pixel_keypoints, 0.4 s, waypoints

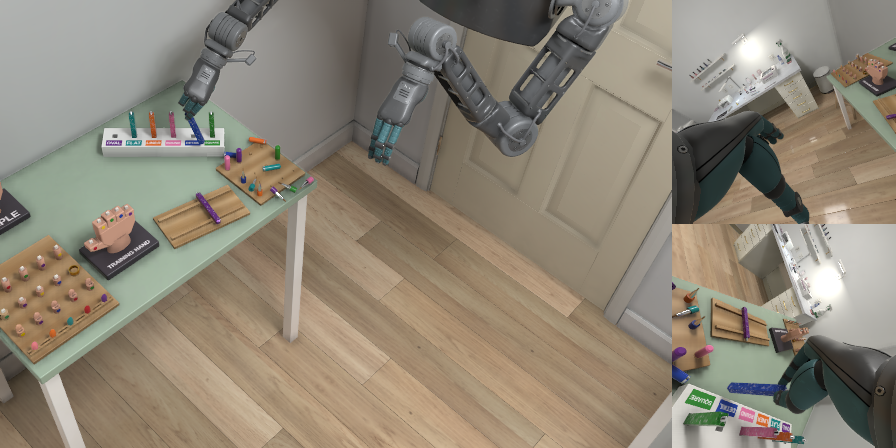R -360 -273 2020, -50 54 68, -17 70 -69, 1, tips 15 35 124, 16 57 126, 7 45 63, -10 43 56. L 108 -177 1692, -7 65 76, 51 -63 58, 96, tips 15 12 123, 21 -106 124, 4 -106 125, -13 -107 122. Base. Camera 2301, 7 -65 -76

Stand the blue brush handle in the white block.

R387278525356317512356322515t502513496i502487495m500500500r500500500
